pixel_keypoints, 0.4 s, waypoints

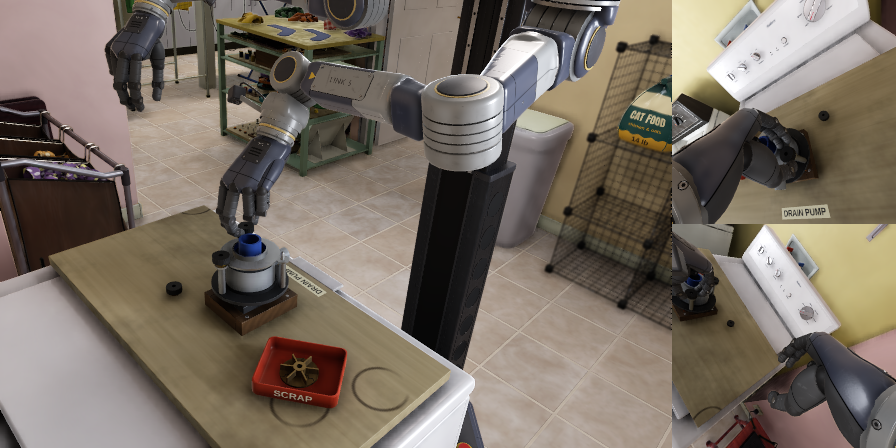R -334 -222 937, -7 87 49, -30 45 -84, 46, tips 15 17 124, 23 77 125, 6 77 125, -10 40 66, -22 39 59. L -144 -2 839, -7 86 50, 52 -39 76, 27, tips 15 -26 124, 23 -68 126, 6 -68 125, -10 -41 66, -21 -39 59. Base. Camera 567, 7 -87 -49

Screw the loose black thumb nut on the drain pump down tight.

R304205498322303501299319496t500500500i500500500m500501500r500500500l500500500 L408392499418490497400505501t500500500i500500500m500500500r500500499l499500499 B500500500
